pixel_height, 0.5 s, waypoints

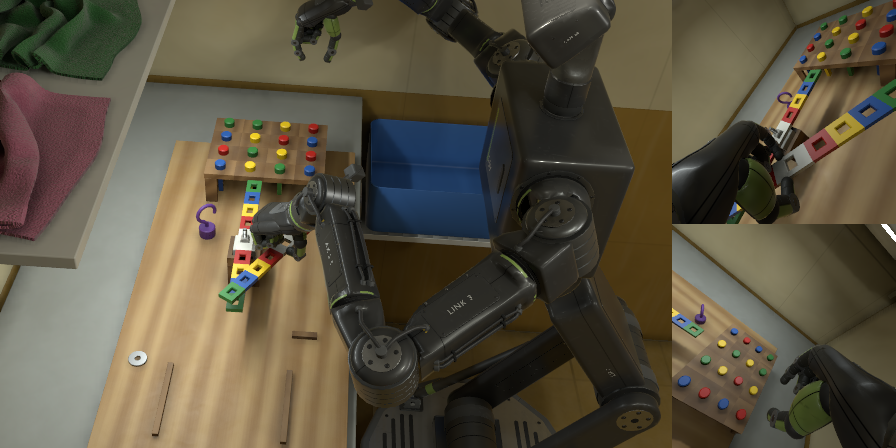R 10 883 1458, 0 100 0, -100 0 3, 21, tips 15 21 125, 15 72 125, 6 43 74, -10 40 66, -21 39 59. L -37 1037 1056, 0 100 1, 82 1 -57, 13, tips 17 -27 107, 17 -65 108, 6 -45 63, -10 -43 56, -22 -42 51. Base. Camera 1161, 4 67 74, 100 -6 0

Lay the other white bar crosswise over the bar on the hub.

R314054278t500500499i500500500m500500501r500500500l500500500 L252234141501552498487t500491495i502512494m500500501r500501500l500500500 B500500500
